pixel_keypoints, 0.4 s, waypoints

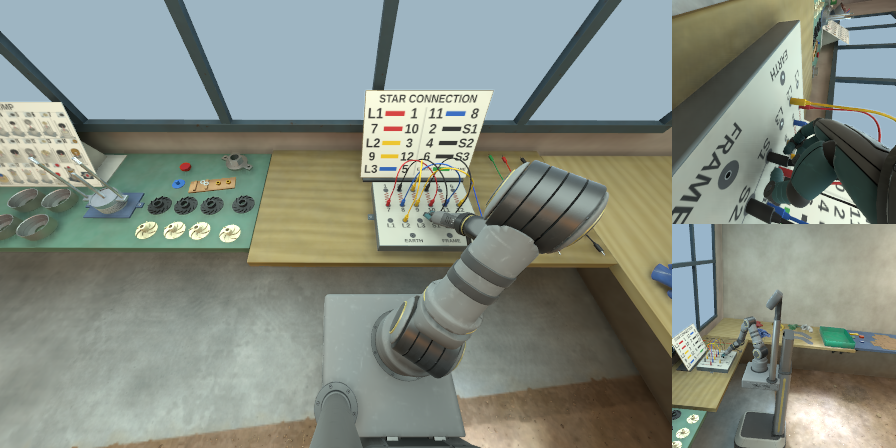R 335 -23 740, 27 -15 95, -92 -32 21, 12, tips 14 21 91, 14 57 91, 5 36 60. Base. Head 0 57. Camera 664, 0 -54 -84

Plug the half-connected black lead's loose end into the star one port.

R608497482607492484594486487t500499499i500501500m500501506 B500500500 E499500
